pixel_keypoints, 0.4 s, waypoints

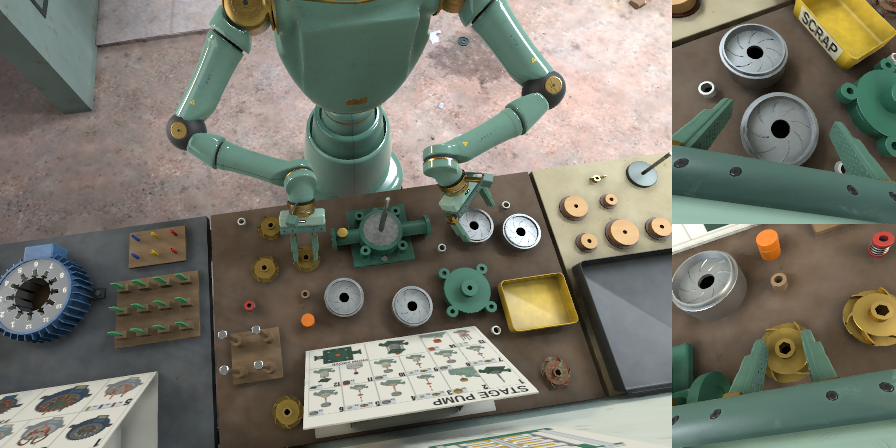R -78 82 1098, 5 92 40, -100 6 -2, 39. L 363 -11 1087, 58 64 50, -60 75 -27, 110. Base. Camera 1078, -2 -36 -93

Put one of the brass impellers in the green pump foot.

R465482501473546501466547501 L619444500 B500500500
